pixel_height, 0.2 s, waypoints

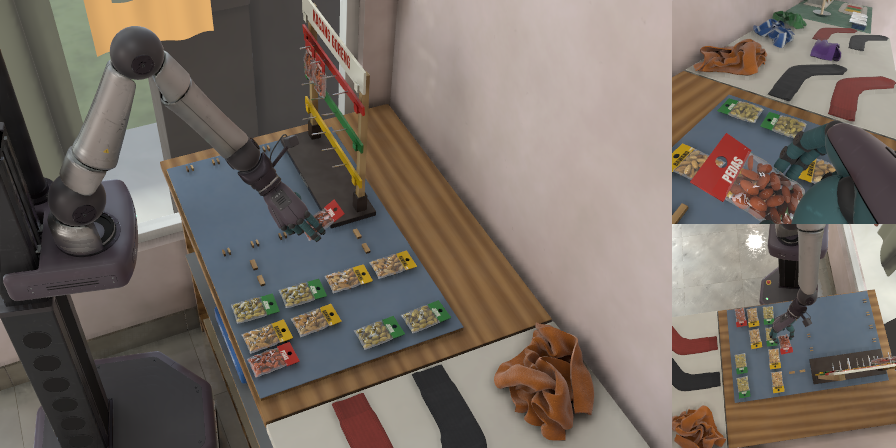R -39 1323 1288, 45 87 20, 45 -3 -89, 44, tips 15 16 124, 23 75 125, 6 75 125, -10 42 58, -22 41 53. Base. Camera 1501, 1 72 70, 100 -1 0

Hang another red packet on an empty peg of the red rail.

R310196208509501482485t501506499i500497500m500498499r500500500l500500500 B500500500
